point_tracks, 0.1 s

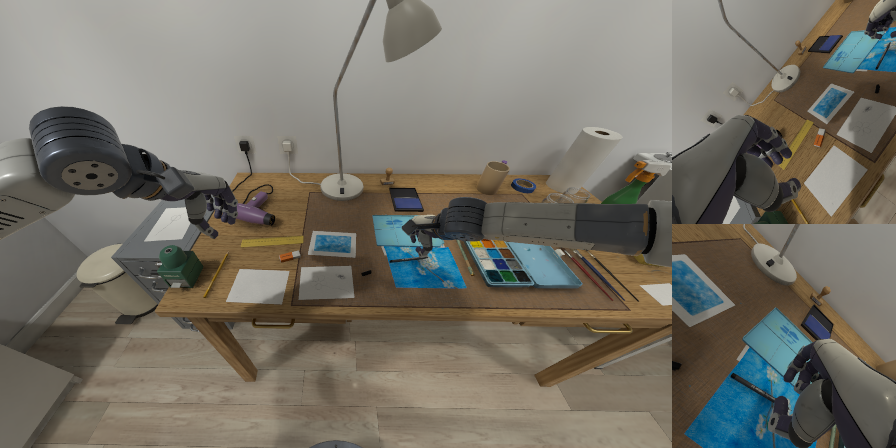R 223 65 671, 0 73 68, -12 -67 73, 10, tips 17 29 106, 18 64 108, 6 43 74, -10 40 66, -22 39 60. L -222 1 463, 1 73 69, -38 63 -67, 27, tips 15 -26 124, 21 -67 125, 4 -68 125, -12 -68 121, -28 -70 109. Base. Head 0 43. Camera 579, 0 -73 -68
0: (425.9, 213.8, 0.589)
1: (417.0, 250.4, 0.660)
2: (413.1, 242.5, 0.682)
3: (0.017, 0.029, 0.106)
4: (0.018, 0.064, 0.108)
5: (0.006, 0.043, 0.074)
6: (-0.010, 0.040, 0.066)
7: (-0.022, 0.039, 0.060)
10: (194.5, 168.6, 0.381)
11: (211.0, 231.6, 0.447)
12: (228.1, 216.1, 0.479)
13: (0.015, -0.026, 0.124)
14: (0.021, -0.067, 0.125)
15: (0.004, -0.068, 0.125)
16: (-0.012, -0.068, 0.121)
17: (-0.028, -0.070, 0.109)
base: (0.000, 0.000, 0.000)
head: (0.001, 0.750)

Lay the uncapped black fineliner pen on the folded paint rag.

0: (422.5, 220.0, 0.614)
1: (414.3, 254.5, 0.686)
2: (410.6, 246.6, 0.707)
3: (0.017, 0.030, 0.106)
4: (0.017, 0.065, 0.108)
6: (-0.010, 0.040, 0.065)
10: (194.3, 168.7, 0.380)
11: (210.9, 231.7, 0.447)
12: (228.0, 216.2, 0.478)
14: (0.021, -0.068, 0.125)
17: (-0.028, -0.069, 0.110)
head: (0.000, 0.750)
